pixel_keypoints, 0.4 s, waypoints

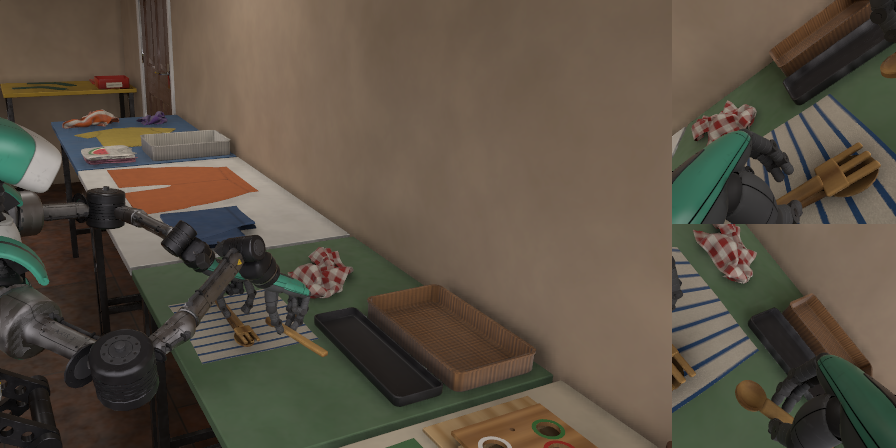R -103 209 1402, 2 96 29, 73 -21 65, 12, tips 15 32 124, 24 59 125, 6 59 125, -11 43 56, -22 42 51. L -232 200 1579, 7 95 31, -88 20 -43, 28, tips 15 -25 124, 23 -69 125, 6 -68 126, -10 -40 66, -22 -39 60. Base. Camera 768, 3 -94 -33

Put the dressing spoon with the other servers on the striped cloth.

R442564510441647513449643507t502514496i499495498m500493497r500500500l501499501 L380514518373588518396581518t500501500i500499500m500500500r500500500l501500499 B500500500
